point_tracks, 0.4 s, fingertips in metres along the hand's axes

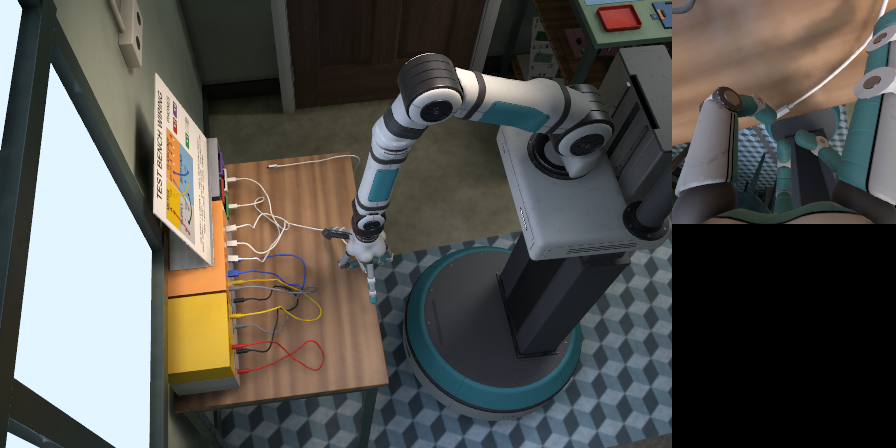R 75 96 1717, 0 50 87, 89 -40 23, 31, tips 0 -27 133, 113 -37 129, 13 17 132, -13 17 132, -113 -37 129. Base. Camera 2360, 0 -50 -87
0: (365.4, 238.0, 1.613)
1: (355.1, 263.9, 1.711)
2: (372.1, 256.0, 1.723)
3 thumb: (0.000, -0.027, 0.133)
4 index: (0.113, -0.037, 0.129)
5 middle: (0.013, 0.017, 0.132)
6 ring: (-0.013, 0.017, 0.132)
7 little: (-0.113, -0.037, 0.129)
base: (0.000, 0.000, 0.000)

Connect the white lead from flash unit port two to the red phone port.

0: (364.9, 243.0, 1.632)
1: (354.8, 268.3, 1.731)
2: (371.5, 260.5, 1.742)
3 thumb: (0.000, -0.023, 0.133)
4 index: (0.112, -0.036, 0.130)
5 middle: (0.014, 0.018, 0.133)
6 ring: (-0.014, 0.018, 0.133)
